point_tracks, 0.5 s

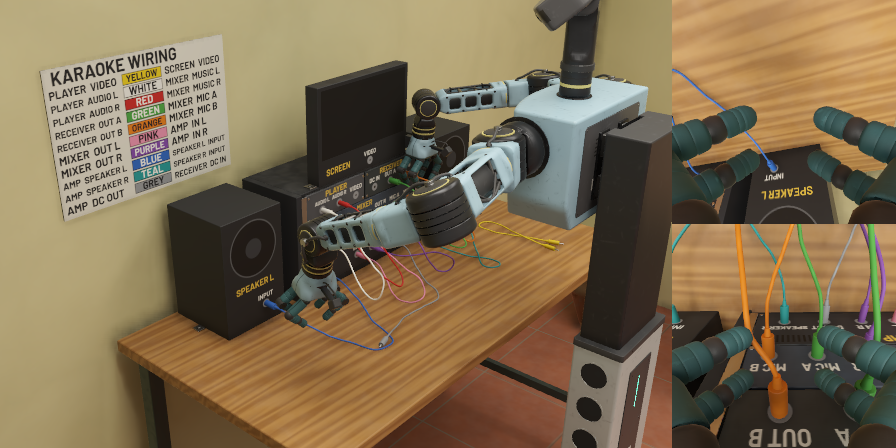R 223 -111 2178, -4 89 45, -67 31 -67, 42, tips 19 -29 118, 19 30 118, -19 31 119, -19 -31 118. L -52 192 1644, -11 78 62, -87 22 -43, 35, tips 19 26 111, 19 -25 112, -19 -26 112, -19 25 112. Base. Camera 1015, -1 -91 -41
0: (421.7, 139.8, 2.125)
1: (424.8, 178.6, 2.199)
2: (410.9, 185.0, 2.157)
3: (0.019, -0.029, 0.118)
4: (0.019, 0.030, 0.118)
5: (-0.019, 0.031, 0.119)
6: (-0.019, -0.031, 0.118)
10: (315.1, 273.8, 1.570)
11: (297.3, 321.1, 1.632)
12: (321.4, 313.8, 1.656)
13: (0.019, 0.026, 0.111)
14: (0.019, -0.025, 0.112)
15: (-0.019, -0.026, 0.112)
16: (-0.019, 0.025, 0.112)
base: (0.000, 0.000, 0.000)

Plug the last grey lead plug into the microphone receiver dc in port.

0: (466.9, 127.6, 2.104)
1: (466.1, 165.3, 2.189)
2: (452.8, 173.8, 2.131)
3: (0.019, -0.037, 0.119)
4: (0.019, 0.036, 0.119)
5: (-0.019, 0.037, 0.119)
6: (-0.019, -0.036, 0.119)
10: (346.3, 266.0, 1.726)
11: (339.7, 319.4, 1.756)
12: (338.4, 309.1, 1.795)
13: (0.019, 0.023, 0.109)
14: (0.019, -0.021, 0.108)
15: (-0.019, -0.022, 0.109)
16: (-0.019, 0.022, 0.109)
